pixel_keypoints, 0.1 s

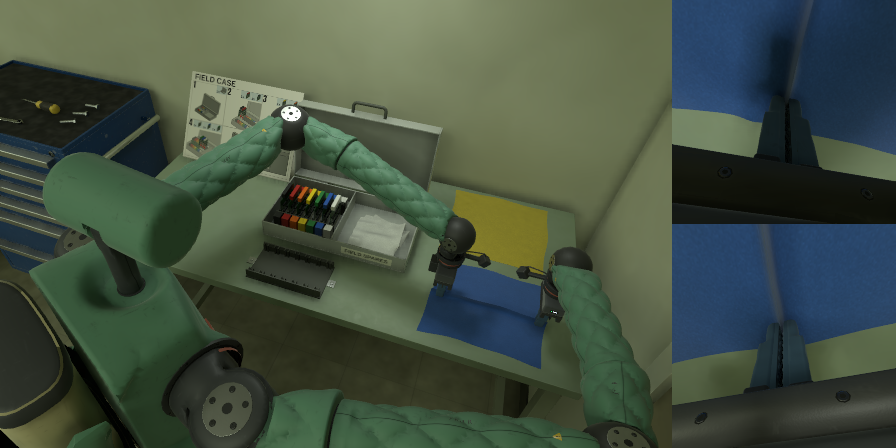R 523 247 1184, -3 73 68, 34 -63 70, 2. L 282 180 1243, -3 73 68, -35 63 -69, 2. Base. Camera 1835, 3 -73 -68

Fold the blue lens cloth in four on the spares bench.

R721591488704639491704633486 L613546490603595493605589488 B500500500
